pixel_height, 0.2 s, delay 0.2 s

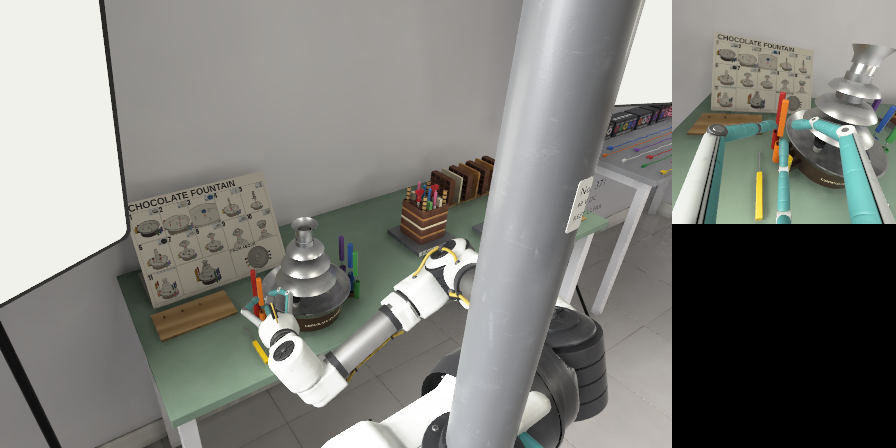R -165 760 880, -32 27 91, 91 34 22, 28, tips 0 -20 199, 18 10 199, -17 10 199. Base. Camera 907, 0 52 85, 100 -1 0

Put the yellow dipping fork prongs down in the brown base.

R262308139438537561501t500500500i501500500m499500500 B500500500
